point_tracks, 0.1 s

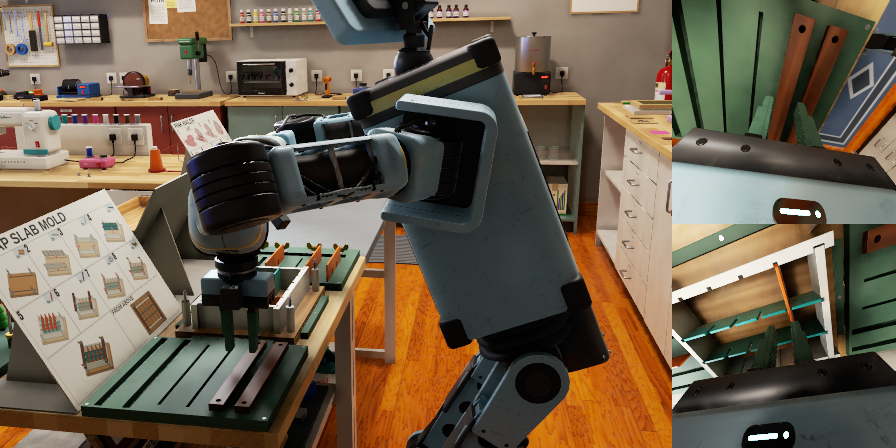R -174 113 1425, 2 97 26, -26 26 -93, 20. L -157 199 1204, 2 97 26, 98 3 -19, 30. Base. Camera 555, -2 -96 -26
0: (243.8, 221.4, 1.393)
1: (250.4, 276.8, 1.443)
2: (242.9, 283.5, 1.406)
10: (236.5, 274.3, 1.172)
11: (255.1, 343.4, 1.199)
12: (226.4, 341.6, 1.208)
base: (0.000, 0.000, 0.000)

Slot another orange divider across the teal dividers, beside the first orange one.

0: (246.7, 214.3, 1.423)
1: (254.9, 268.8, 1.473)
2: (244.7, 274.9, 1.438)
10: (236.6, 274.1, 1.173)
11: (255.2, 343.2, 1.199)
12: (226.5, 341.4, 1.208)
